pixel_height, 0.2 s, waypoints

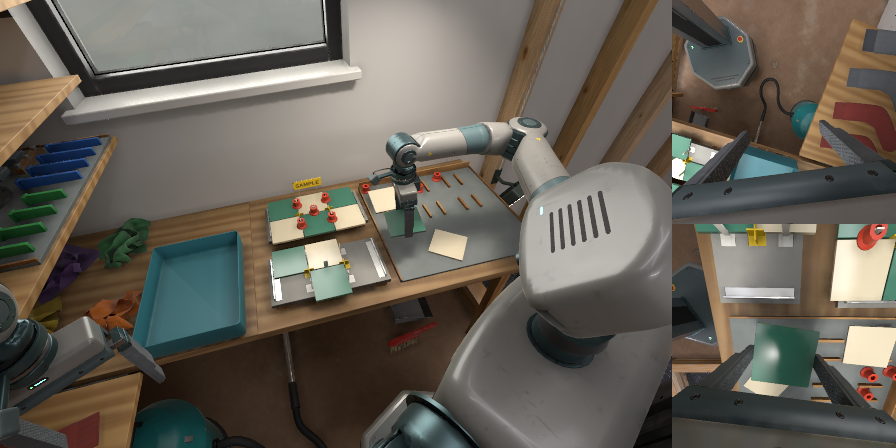R 172 693 702, 11 99 2, -9 -1 100, 107. L -371 501 138, 0 100 0, -76 0 -65, 128. Base. Camera 817, -4 70 71, 100 6 0

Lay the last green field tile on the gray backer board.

R381224124501493499490 L110405315500500500500
